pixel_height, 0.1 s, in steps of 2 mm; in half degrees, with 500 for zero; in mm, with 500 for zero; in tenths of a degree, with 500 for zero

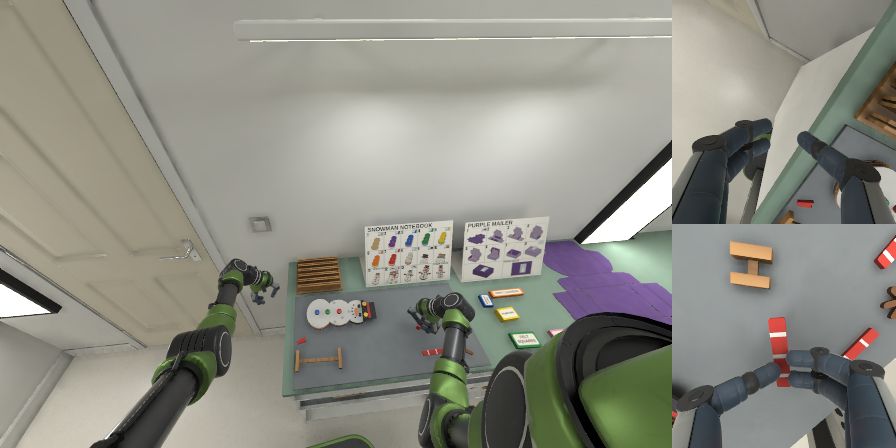R 339 926 410, 1 100 0, 75 -1 -66, 5, tips 0 -12 129, 12 11 130, -12 11 130. L -293 901 516, 0 100 0, 88 0 47, 28, tips 0 23 145, 12 -22 147, -12 -22 146. Base. Camera 1849, 0 68 73, 100 0 0

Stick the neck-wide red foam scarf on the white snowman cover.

R408320463500430501495t500504497i500497498m500496498 L266296474500500500501t500500500i500500500m500499501 B500500500
